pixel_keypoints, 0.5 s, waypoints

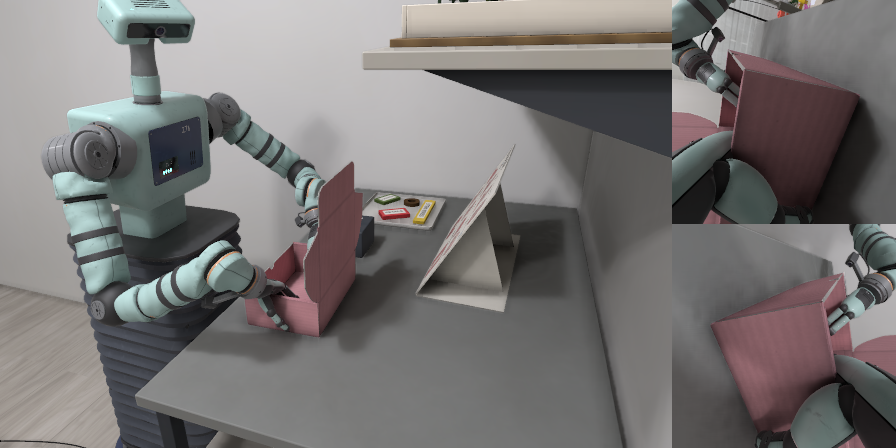R -94 197 972, 49 86 15, 34 -35 87, 26, tips 13 20 104, 17 58 106, 3 58 105. L -14 110 1173, 51 84 17, 33 -37 87, 26, tips 13 -20 105, 18 -59 106, 4 -59 106. Base. Camera 578, -3 -92 -39

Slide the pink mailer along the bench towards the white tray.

R425539474448626477459606483t500500500i500499500m500499500 L468506503497561502491574502t500500500i500500500m500500500 B500500500
